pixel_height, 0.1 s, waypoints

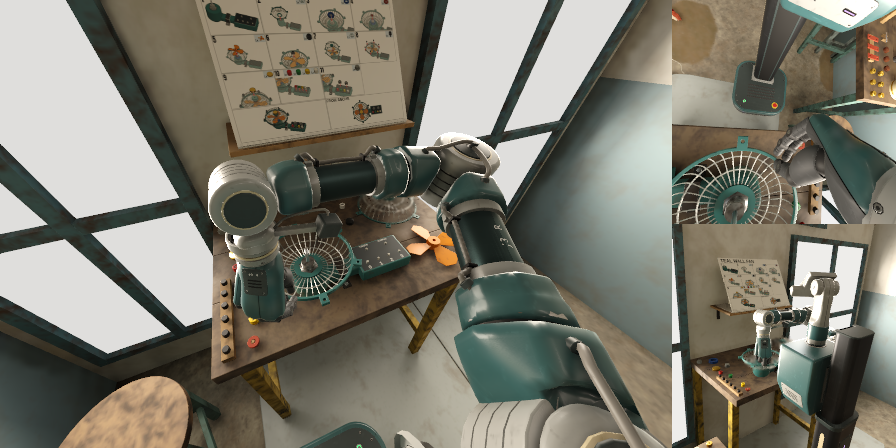R -92 366 224, 8 86 51, -12 51 -85, 2, tips 15 38 123, 24 55 125, 6 55 125, -10 43 56, -22 42 51. Base. Head -21 43. Camera 498, -1 66 75, 100 2 0

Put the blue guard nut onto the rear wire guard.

R272272156496525518533t500482501i500519500m500518500r500497507l501498507 B500500500 E501500
